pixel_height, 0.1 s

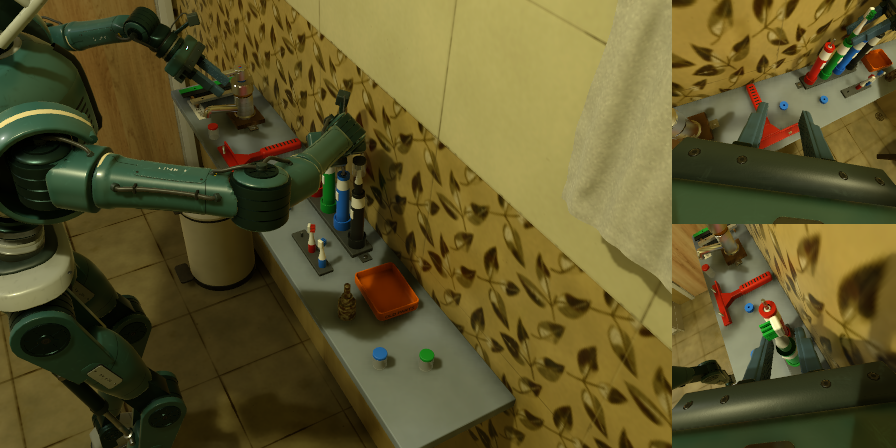R -11 828 1146, -14 69 71, 98 1 19, 29. L -260 778 1328, 76 65 -10, -13 0 -99, 40. Camera 1003, 0 67 74, 100 0 0

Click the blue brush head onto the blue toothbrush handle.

R329148180 L220084225
